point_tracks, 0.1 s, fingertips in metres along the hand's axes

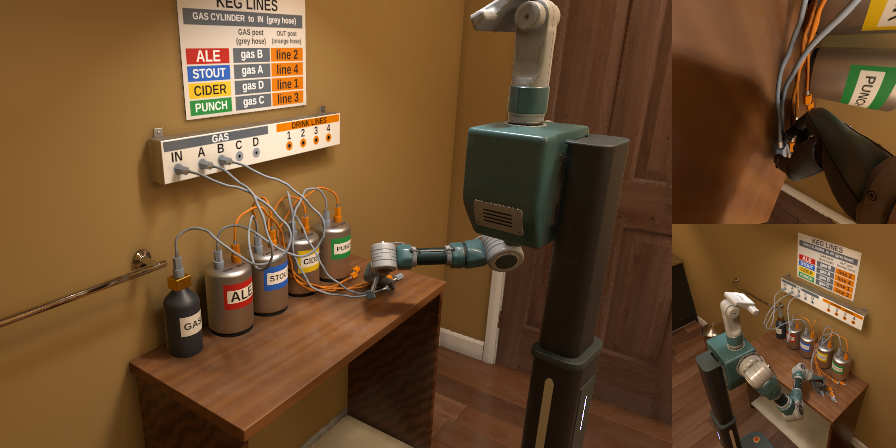R 160 194 1659, 58 48 66, -73 -6 68, 4, tips 14 33 123, 16 61 124, 6 44 69, -9 41 61, -21 40 55. Base. Camera 727, 1 -95 -32
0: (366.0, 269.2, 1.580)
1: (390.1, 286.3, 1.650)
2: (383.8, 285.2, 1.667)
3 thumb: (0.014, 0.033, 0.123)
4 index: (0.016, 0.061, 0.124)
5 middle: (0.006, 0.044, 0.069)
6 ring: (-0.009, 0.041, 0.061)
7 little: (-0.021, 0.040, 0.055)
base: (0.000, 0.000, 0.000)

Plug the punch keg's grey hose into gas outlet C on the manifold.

0: (366.4, 270.5, 1.579)
1: (390.0, 287.6, 1.650)
2: (384.9, 286.8, 1.664)
3 thumb: (0.020, 0.070, 0.104)
4 index: (0.024, 0.025, 0.105)
5 middle: (0.006, 0.044, 0.066)
6 ring: (-0.010, 0.041, 0.059)
7 little: (-0.021, 0.040, 0.054)
